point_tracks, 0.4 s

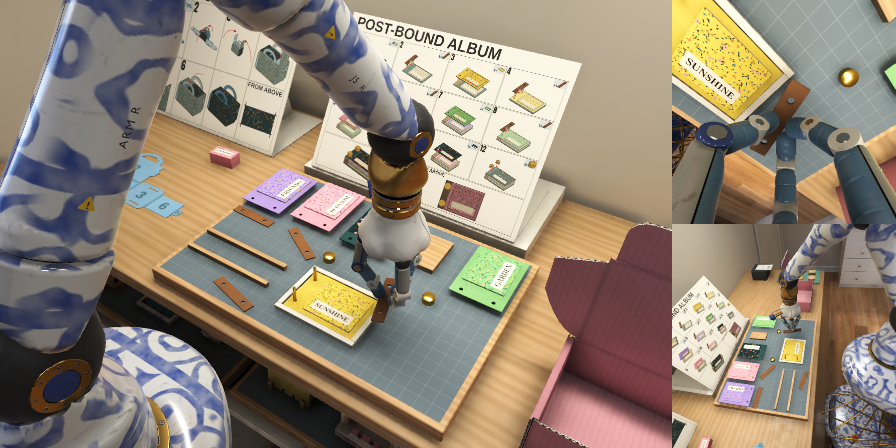R 75 93 786, 1 78 63, 95 18 -25, 7, tips 0 -14 148, 5 7 146, -9 7 145. Base. Camera 658, 0 -78 -63
0: (393.7, 222.8, 0.710)
1: (380.0, 288.3, 0.789)
2: (398.8, 292.3, 0.782)
3: (0.000, -0.014, 0.148)
4: (0.005, 0.007, 0.146)
5: (-0.009, 0.007, 0.145)
base: (0.000, 0.000, 0.000)

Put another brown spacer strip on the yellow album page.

0: (336.8, 207.3, 0.741)
1: (331.4, 270.7, 0.822)
2: (343.6, 275.6, 0.814)
3: (0.000, -0.005, 0.144)
4: (0.000, 0.000, 0.142)
5: (-0.005, 0.002, 0.143)
